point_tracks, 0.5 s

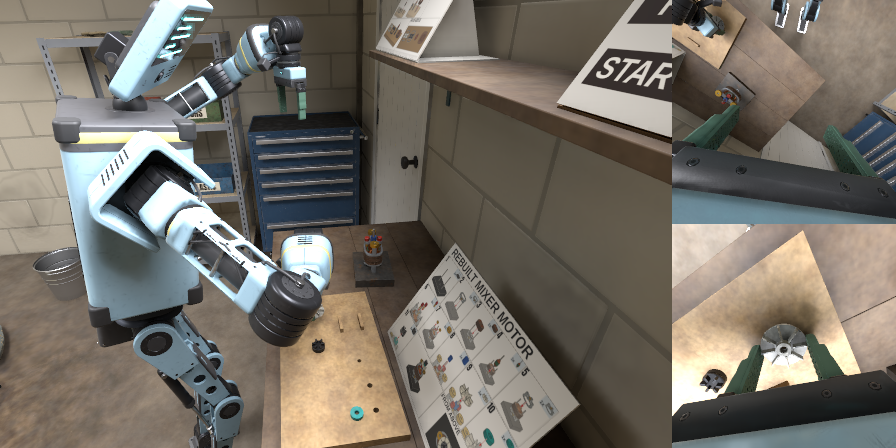R -60 228 1011, 3 88 48, 16 -47 87, 56. L -127 -327 1082, 2 88 48, -54 -39 74, 110. Base. Camera 1547, -2 -88 -48
0: (310.2, 270.8, 0.954)
1: (309.8, 316.6, 0.978)
2: (315.8, 297.8, 1.044)
10: (287.8, 65.8, 1.025)
11: (281.4, 106.8, 1.131)
12: (301.7, 114.4, 1.034)
base: (0.000, 0.000, 0.000)

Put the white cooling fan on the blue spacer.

0: (331.8, 229.6, 0.976)
1: (331.8, 274.1, 1.005)
2: (334.6, 260.7, 1.061)
